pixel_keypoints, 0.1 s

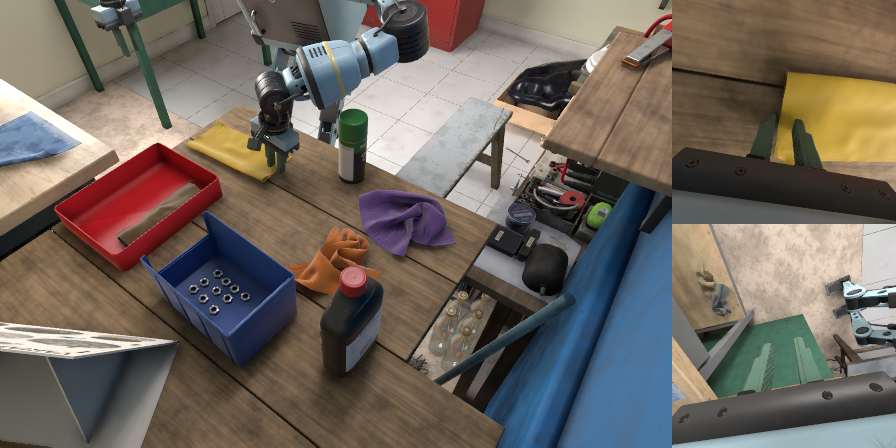R -561 -480 1234, 5 69 73, 60 -60 53, 26. L -147 -146 1108, -7 61 79, -77 -53 34, 23. Base. Camera 750, -1 -66 -75

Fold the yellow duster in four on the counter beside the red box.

L438356502 B500500500
